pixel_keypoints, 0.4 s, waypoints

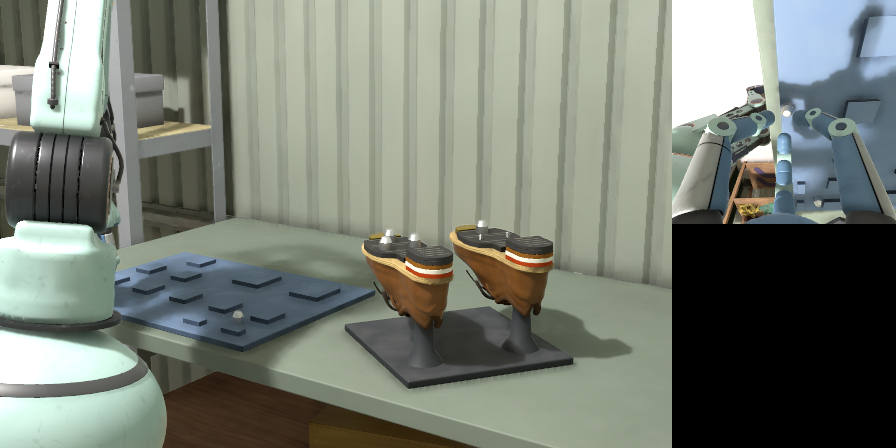R -402 92 1647, 1 97 24, 94 -9 34, 24, tips 0 -21 146, 18 10 146, -17 10 146. Base. Camera 1295, -1 -97 -23

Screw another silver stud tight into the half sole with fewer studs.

R257503508246608508276604508t500500500i500500500m500500500
